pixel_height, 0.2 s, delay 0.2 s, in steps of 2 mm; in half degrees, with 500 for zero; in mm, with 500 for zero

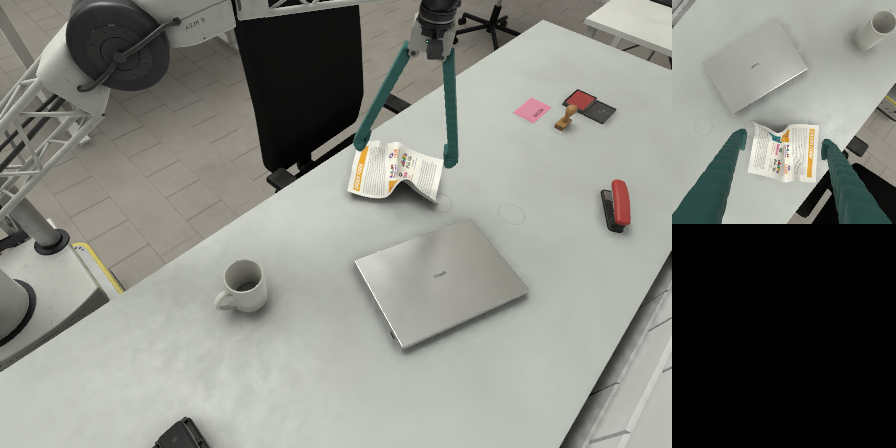R 189 633 711, 0 100 1, -97 0 24, 190. Camera 1535, 3 79 61, 100 -4 0

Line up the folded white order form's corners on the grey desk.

R403152448500497500452
